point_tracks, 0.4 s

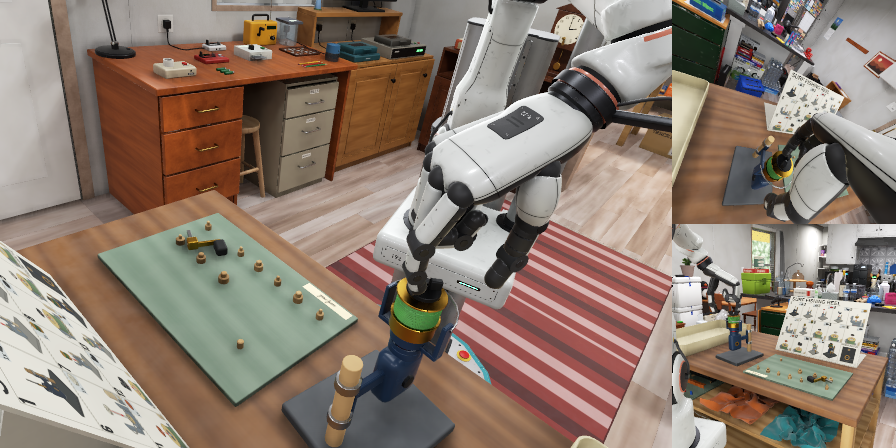R 130 55 489, -14 83 53, -96 2 -29, 47, tips 21 19 176, 22 114 178, 9 62 105, -14 57 94, -30 55 84. Base. Camera 520, 15 -83 -53
0: (494.8, 174.2, 0.425)
1: (485.0, 273.2, 0.499)
2: (429.3, 276.8, 0.479)
3: (0.021, 0.019, 0.176)
4: (0.022, 0.114, 0.178)
5: (0.009, 0.062, 0.105)
6: (-0.014, 0.057, 0.094)
7: (-0.030, 0.055, 0.084)
base: (0.000, 0.000, 0.000)

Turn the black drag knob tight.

0: (489.9, 170.4, 0.430)
1: (481.2, 269.1, 0.504)
2: (424.8, 272.3, 0.484)
4: (0.020, 0.116, 0.179)
6: (-0.014, 0.057, 0.093)
